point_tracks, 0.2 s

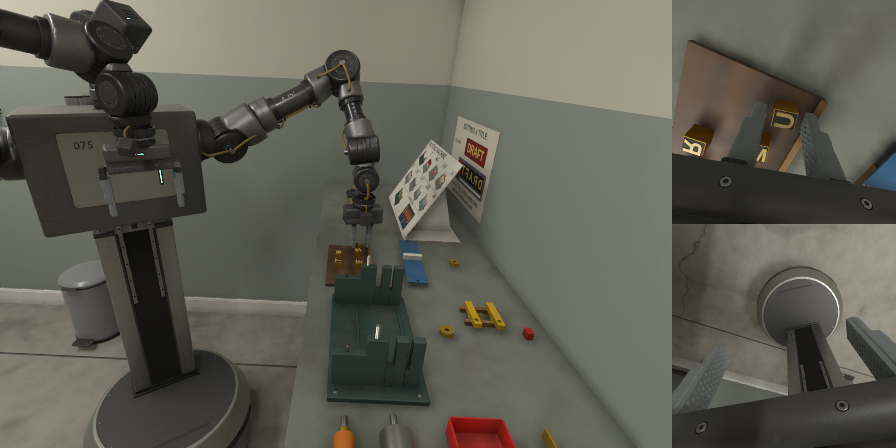R -377 -39 700, -4 91 41, -85 18 -50, 110. L 75 58 1069, -4 91 41, 98 -3 18, 33. Base. Camera 517, 4 -91 -41
0: (136.1, 143.4, 0.652)
1: (182.0, 198.6, 0.733)
2: (109.7, 208.6, 0.668)
10: (362.3, 205.5, 1.019)
11: (367.7, 241.6, 1.073)
12: (350.9, 242.3, 1.064)
base: (0.000, 0.000, 0.000)

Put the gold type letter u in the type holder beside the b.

0: (136.1, 143.4, 0.652)
1: (182.0, 198.6, 0.733)
2: (109.7, 208.7, 0.668)
10: (362.3, 205.4, 1.019)
11: (367.7, 241.5, 1.073)
12: (350.9, 242.3, 1.064)
